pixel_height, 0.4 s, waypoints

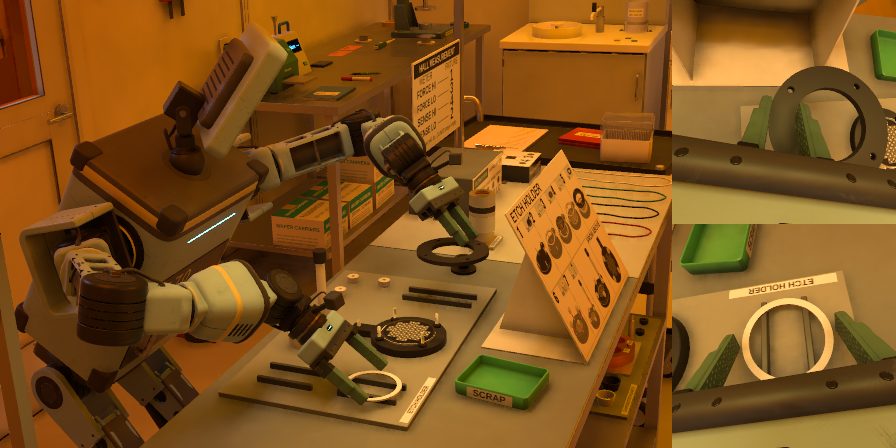R 20 796 1433, 73 64 -24, -31 0 -95, 106. L 227 693 1804, 55 70 -45, -62 -1 -78, 27. Base. Camera 832, -2 34 94, 100 5 0

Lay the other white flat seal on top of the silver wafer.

R369372047500500500491 L466236139500500500494 B499500500
